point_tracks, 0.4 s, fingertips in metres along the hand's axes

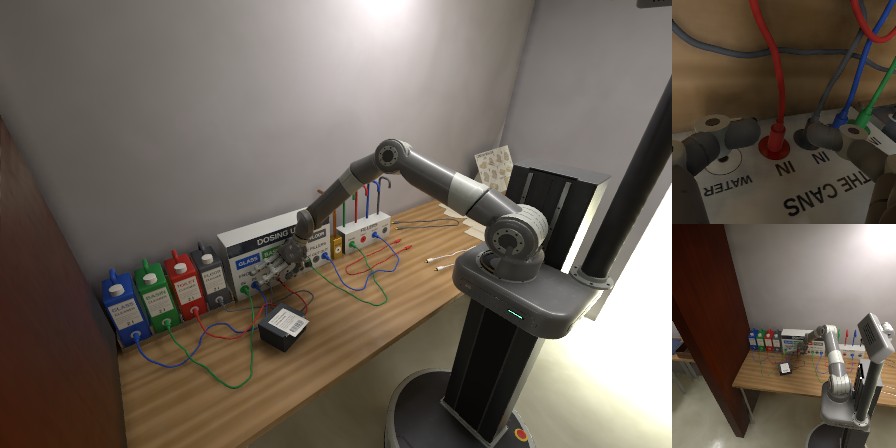R -221 218 1216, -44 84 32, -66 -6 -75, 39, tips 0 -32 158, 30 125 157, 0 30 160, -30 124 158. Base. Camera 841, -1 -88 -48
0: (291.9, 252.9, 1.178)
1: (286.0, 276.5, 1.238)
2: (274.4, 277.7, 1.194)
3 thumb: (0.000, -0.032, 0.158)
4 index: (0.030, 0.125, 0.157)
5 middle: (0.000, 0.030, 0.160)
6 ring: (-0.030, 0.124, 0.158)
base: (0.000, 0.000, 0.000)

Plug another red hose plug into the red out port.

0: (295.6, 248.2, 1.120)
1: (293.3, 272.7, 1.187)
2: (280.8, 275.0, 1.147)
5 middle: (0.000, 0.029, 0.160)
